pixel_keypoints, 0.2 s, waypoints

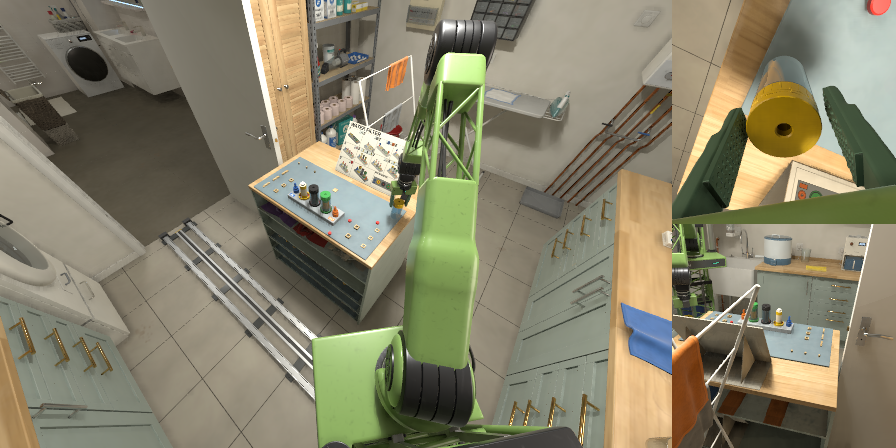R 310 -94 1161, 0 64 77, -100 5 -4, 63. Base. Head -8 50. Camera 1759, 0 -64 -77

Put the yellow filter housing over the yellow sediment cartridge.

R566443500565470499556471501 B500500500 E501500
